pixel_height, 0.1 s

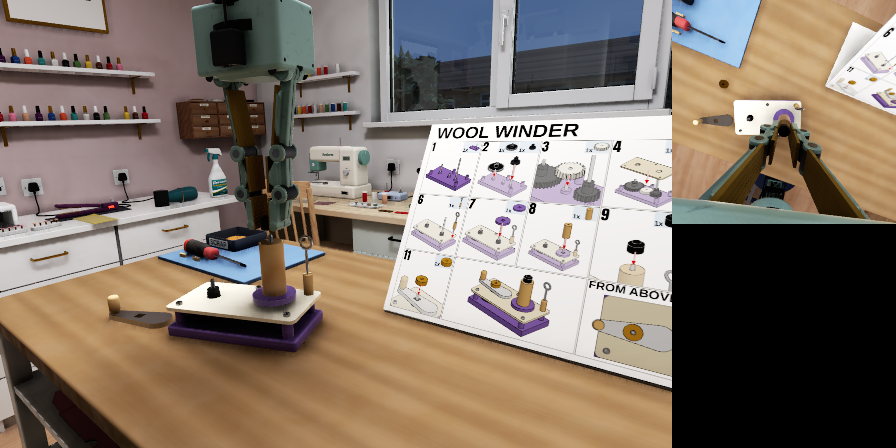R -91 101 544, 0 100 0, 90 0 -44, 20. Base. Camera 270, -1 22 98, 100 4 0

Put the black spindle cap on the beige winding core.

R268214162500500500480 B500500500
